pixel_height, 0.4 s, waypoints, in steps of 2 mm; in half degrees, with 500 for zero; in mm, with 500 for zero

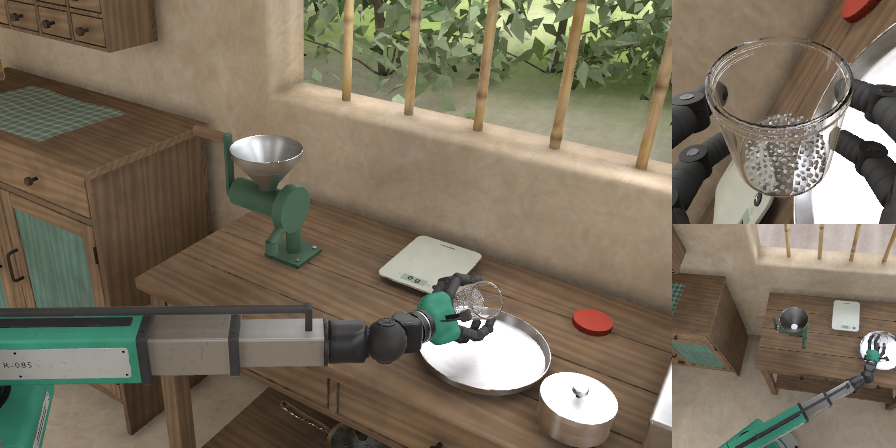R 285 754 1086, 75 12 65, 32 80 -51, 64, tips 18 -42 146, 18 38 146, -18 39 146, -18 -41 147. Camera 1629, 1 48 88, 100 -2 0

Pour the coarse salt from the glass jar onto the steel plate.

R475302437538506532485t500517497i500473494m500473494r500526495
